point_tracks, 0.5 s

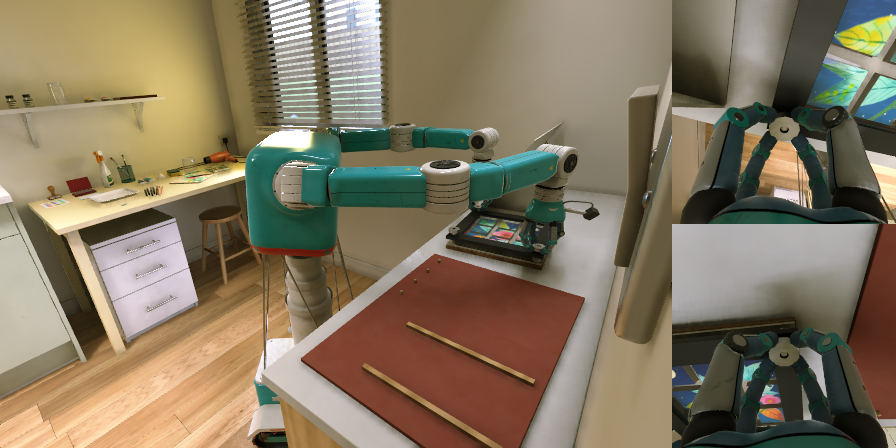R 502 55 841, 8 92 39, -100 7 2, 23, tips 0 -17 123, 18 0 123, 0 19 123, -18 0 123. L 466 -58 1117, 8 92 39, 37 33 -87, 24, tips 0 19 123, 19 0 123, 0 -18 123, -19 0 123. Base. Camera 472, -8 -92 -38
0: (546.5, 199.5, 0.794)
1: (547.2, 244.8, 0.840)
2: (529.7, 246.0, 0.842)
3: (0.000, -0.017, 0.123)
4: (0.018, 0.000, 0.123)
5: (0.000, 0.019, 0.123)
6: (-0.018, 0.000, 0.123)
10: (480.1, 169.4, 1.071)
11: (482.1, 207.2, 1.098)
12: (472.2, 203.4, 1.136)
13: (0.000, 0.019, 0.123)
14: (0.019, 0.000, 0.123)
15: (0.000, -0.018, 0.123)
16: (-0.019, 0.000, 0.123)
base: (0.000, 0.000, 0.000)

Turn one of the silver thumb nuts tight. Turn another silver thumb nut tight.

0: (546.4, 199.3, 0.794)
1: (543.6, 247.5, 0.829)
2: (533.3, 243.2, 0.853)
3: (0.000, -0.005, 0.118)
4: (0.001, 0.000, 0.115)
5: (0.000, 0.003, 0.115)
6: (-0.001, 0.000, 0.114)
10: (480.1, 169.3, 1.071)
11: (475.2, 206.6, 1.107)
12: (479.0, 203.9, 1.126)
13: (0.000, 0.011, 0.119)
14: (0.008, 0.000, 0.118)
15: (0.000, -0.008, 0.118)
16: (-0.008, 0.000, 0.118)
